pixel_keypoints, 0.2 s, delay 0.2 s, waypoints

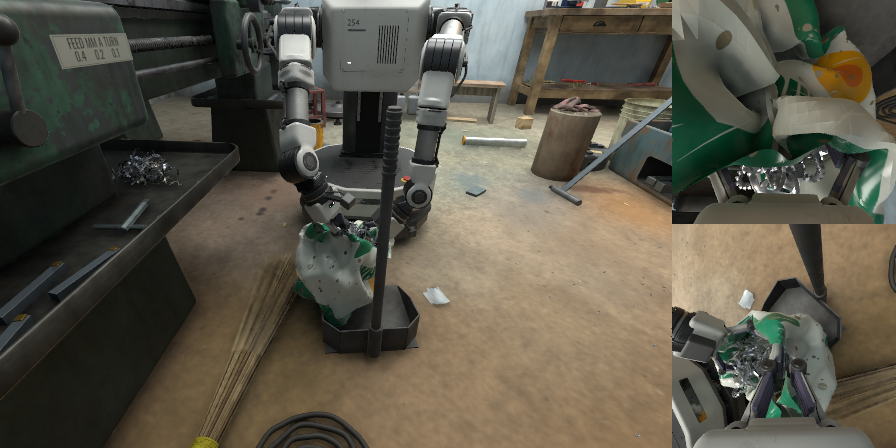R 29 39 791, 50 76 42, -60 65 -46, 1. L 74 69 930, -64 69 34, 21 58 -78, 93. Camera 733, 0 -86 -52

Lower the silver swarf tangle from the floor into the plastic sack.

R485464497512519495509525499 L552497507531561514520525504
